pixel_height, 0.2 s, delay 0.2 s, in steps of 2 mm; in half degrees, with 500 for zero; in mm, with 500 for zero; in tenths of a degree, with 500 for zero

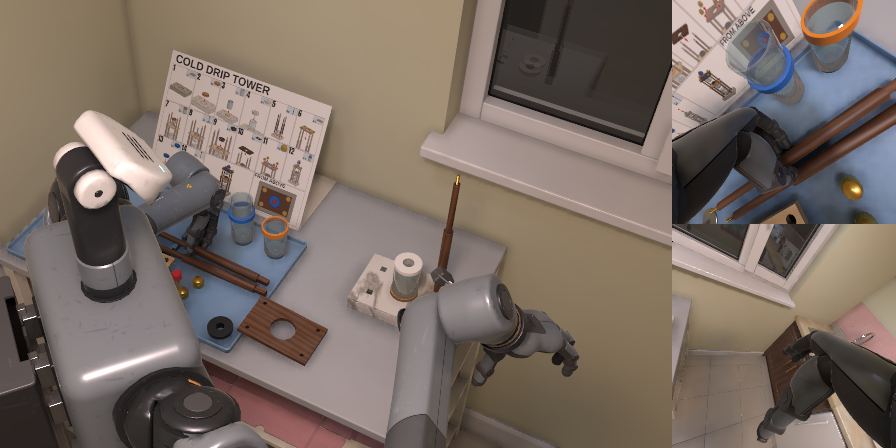R 285 1037 733, 0 100 0, 92 0 40, 96, tips 17 -13 122, 29 106 123, 6 107 125, -18 107 121. L -260 1504 1366, -25 88 -39, -38 -46 -80, 27, tips 17 -25 123, 25 -69 125, 6 -69 125, -15 -68 121. Base. Camera 2315, 2 72 69, 100 -3 0

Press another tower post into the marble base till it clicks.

R516363639 L195245405499500500491t500496500i500505500m500505500r500505500 B500500500
